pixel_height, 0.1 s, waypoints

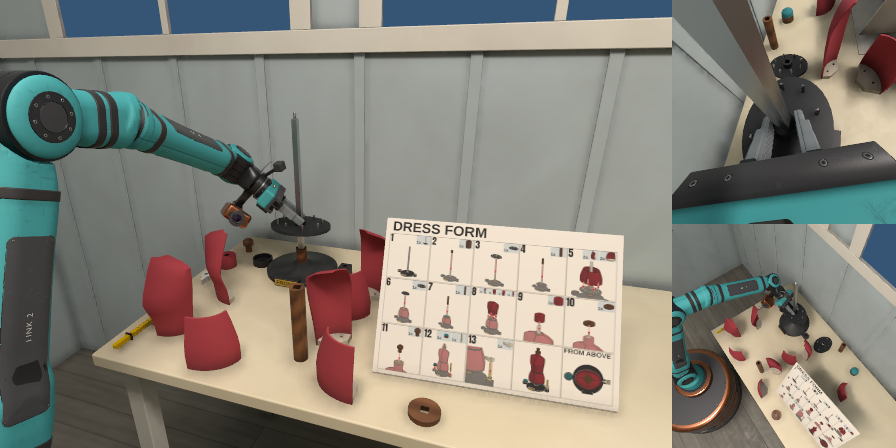R -106 425 1109, 73 68 -1, 0 0 -100, 29. Base. Camera 582, -1 37 93, 100 2 0

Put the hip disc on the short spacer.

R299235106500501500490 B500500500
